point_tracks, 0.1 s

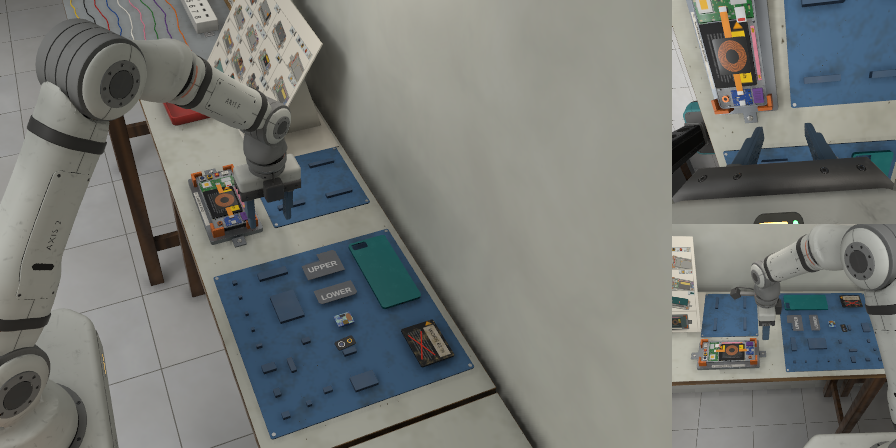R -124 -15 1291, -3 70 71, 93 -25 28, 58. Camera 965, 2 -70 -71
0: (265.9, 166.1, 1.206)
1: (248.6, 220.2, 1.280)
2: (288.2, 210.1, 1.302)

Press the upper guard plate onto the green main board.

0: (287.4, 178.1, 1.185)
1: (262.8, 234.4, 1.255)
2: (314.6, 220.7, 1.284)
